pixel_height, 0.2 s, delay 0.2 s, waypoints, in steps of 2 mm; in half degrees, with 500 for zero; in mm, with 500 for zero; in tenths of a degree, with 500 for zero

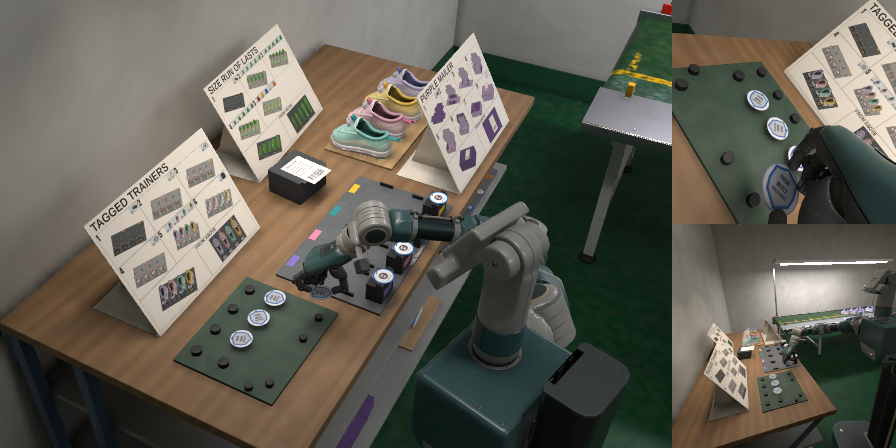R -26 1198 1179, 0 100 1, -100 0 5, 26, tips 16 18 106, 16 76 107, 6 43 72, -10 40 64, -22 39 58. Base. Camera 2115, 0 65 76, 100 0 0

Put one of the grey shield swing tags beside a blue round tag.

R361276458500512500498t500500500i500499500m500500501r500500500l501500501 B500499500
